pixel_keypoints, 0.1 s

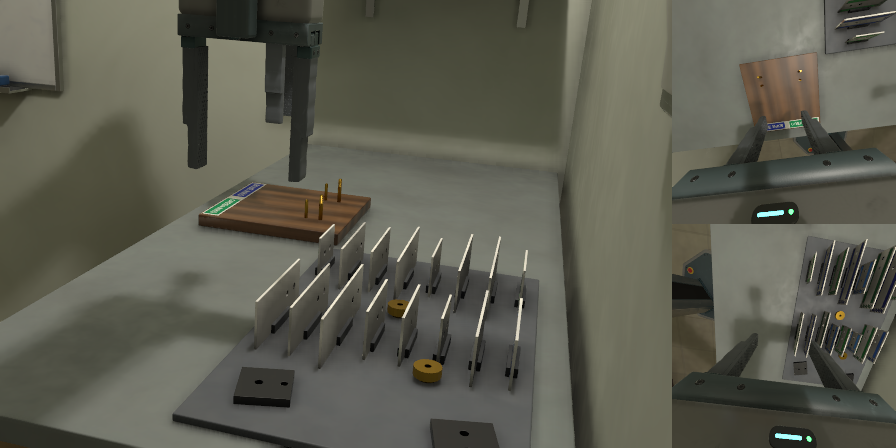R -89 -62 735, -6 95 30, 96 14 -24, 95. L -79 -168 1098, -6 95 30, -26 28 -92, 63. Base. Camera 338, 6 -95 -30

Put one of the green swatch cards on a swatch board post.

R462281498422455492493470504 L449207500 B500500500
